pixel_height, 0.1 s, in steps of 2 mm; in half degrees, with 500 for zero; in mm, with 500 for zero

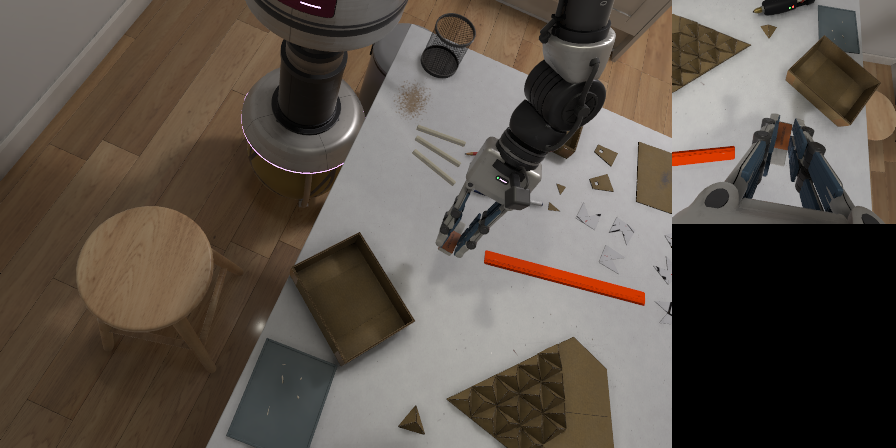R 291 665 268, -23 88 -42, -87 0 49, 21. Camera 1521, 14 92 38, 99 -15 0

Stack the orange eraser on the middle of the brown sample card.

R426251428499510500491
